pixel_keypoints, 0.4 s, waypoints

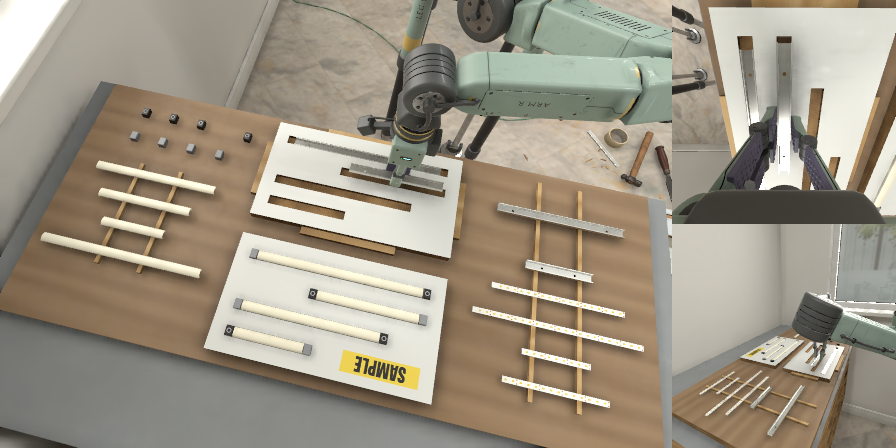R 115 -95 756, -3 37 93, -23 90 -37, 16. Base. Camera 737, 3 -37 -93

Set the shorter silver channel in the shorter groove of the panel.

R570371513559415509557435512 B500500500
